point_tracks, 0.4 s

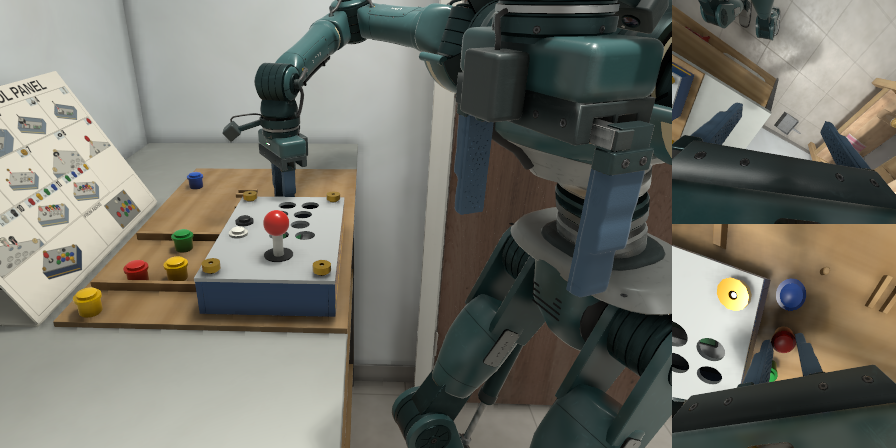R -95 -48 946, 1 90 43, -47 -37 80, 33. L 121 3 336, 1 91 42, 32 39 -86, 110. Base. Camera 401, -1 -91 -42
0: (279.8, 133.2, 0.895)
1: (289.4, 201.7, 0.925)
2: (278.3, 192.3, 0.968)
10: (549.9, 32.7, 0.285)
11: (595.5, 275.8, 0.280)
12: (465.8, 193.5, 0.391)
base: (0.000, 0.000, 0.000)

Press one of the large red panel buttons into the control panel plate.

0: (280.0, 133.2, 0.896)
1: (286.0, 198.7, 0.939)
2: (281.7, 195.1, 0.955)
10: (549.9, 32.8, 0.285)
11: (595.5, 275.9, 0.280)
12: (465.8, 193.5, 0.391)
